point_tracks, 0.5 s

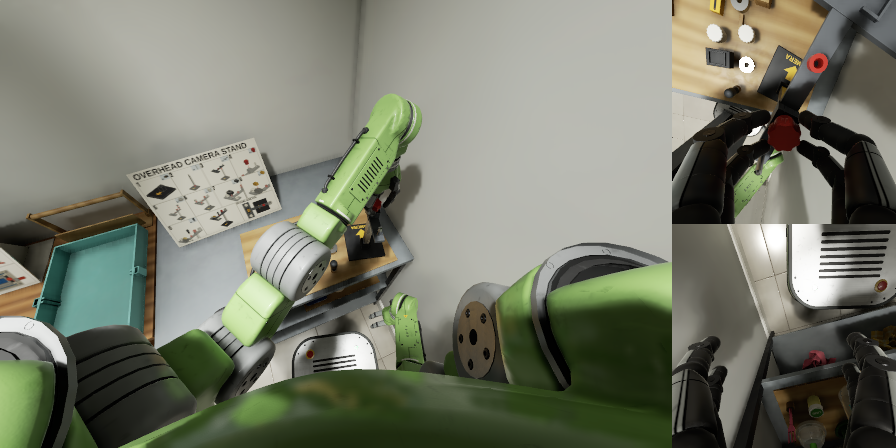R 223 401 942, 0 52 85, -99 11 -7, 126, tips 18 -74 147, 18 74 147, -18 74 147, -18 -74 147. L 110 -57 627, 1 52 85, 82 -49 29, 28, tips 18 22 147, 18 -22 147, -18 -23 147, -18 22 147. Base. Head -7 59. Camera 1660, 0 -52 -86
0: (394.6, 313.2, 0.839)
1: (405.0, 315.9, 0.947)
2: (371.0, 320.7, 0.937)
3: (0.018, -0.074, 0.147)
4: (0.018, 0.074, 0.147)
5: (-0.018, 0.074, 0.147)
6: (-0.018, -0.074, 0.147)
10: (381.4, 172.0, 0.525)
11: (380.7, 198.7, 0.634)
12: (367.6, 206.6, 0.620)
13: (0.018, 0.022, 0.147)
14: (0.018, -0.022, 0.147)
15: (-0.018, -0.023, 0.147)
16: (-0.018, 0.022, 0.147)
base: (0.000, 0.000, 0.000)
head: (-0.127, 1.024)

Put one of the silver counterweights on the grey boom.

10: (381.6, 163.6, 0.507)
11: (383.8, 190.6, 0.620)
12: (364.1, 202.7, 0.599)
13: (0.018, 0.036, 0.147)
14: (0.018, -0.036, 0.146)
15: (-0.018, -0.036, 0.147)
16: (-0.018, 0.035, 0.147)
